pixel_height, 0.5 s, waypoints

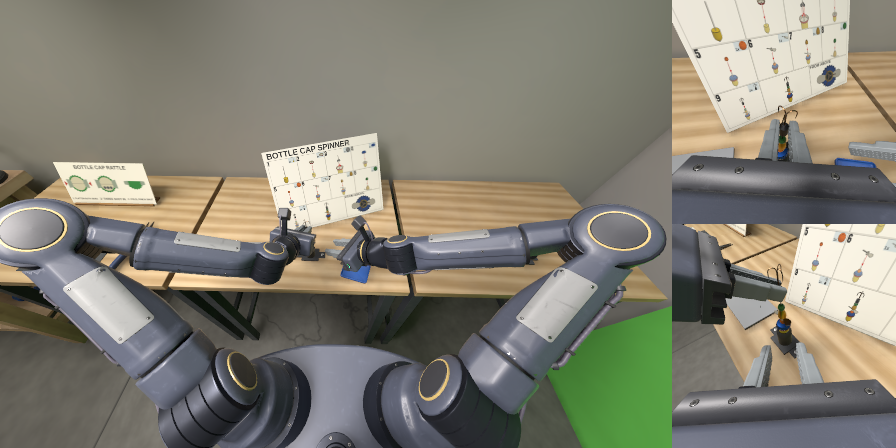R -7 551 370, -67 57 47, 57 0 82, 31. L -92 530 420, 22 53 82, 97 0 -26, 11. Base. Camera 685, 0 77 64, 100 0 0

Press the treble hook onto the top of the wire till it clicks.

R333247134 L305229151500500500489 B500500500
